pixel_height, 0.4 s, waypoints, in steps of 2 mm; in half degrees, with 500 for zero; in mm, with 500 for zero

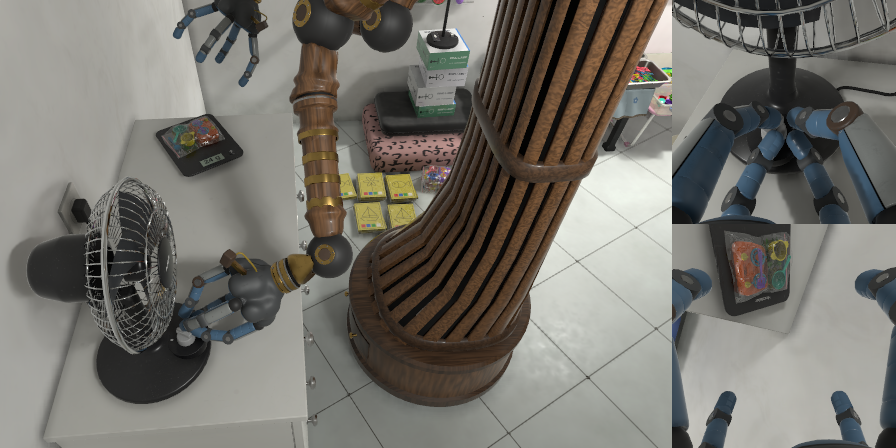R -322 702 1231, -59 70 -41, -81 -50 31, 180, tips 0 -100 179, 99 0 179, 0 99 179, -100 0 179. L -257 817 505, -89 41 -22, -45 -65 61, 14, tips 0 18 179, 18 0 179, -2 -15 177, -18 0 179. Camera 1671, 0 74 67, 100 -1 0

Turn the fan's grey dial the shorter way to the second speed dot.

R210056484500500500501t500500500i500500500m500500500r499500500 L193321427500500500507t500500500i500500501m505493504r500500500
